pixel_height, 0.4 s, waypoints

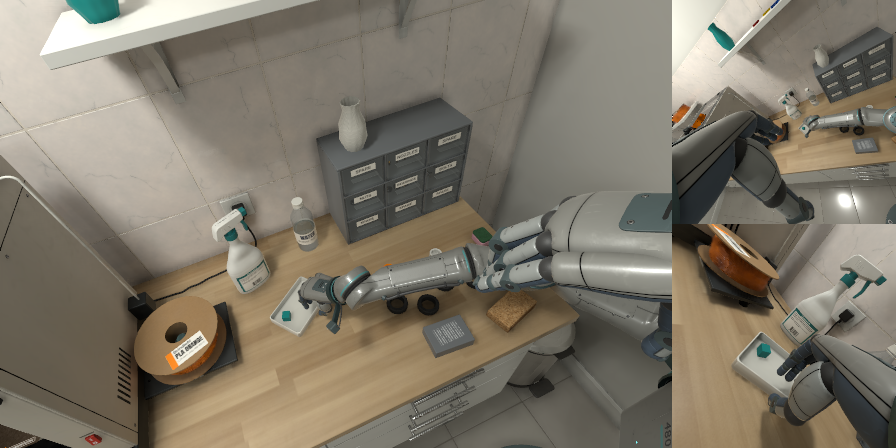R -154 815 466, -14 99 9, -85 -17 51, 28, tips 15 26 122, 21 69 123, 4 69 122, -12 70 119, -27 71 108. L 154 264 146, 0 100 0, 73 0 -69, 93, tips 15 10 122, 21 -103 119, 4 -105 123, -13 -106 119, -28 -102 98. Camera 861, -9 73 68, 99 12 0

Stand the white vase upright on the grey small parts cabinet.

R315313014501500500499t500500501i500501500m500500500r500500500l500500500 L570297596
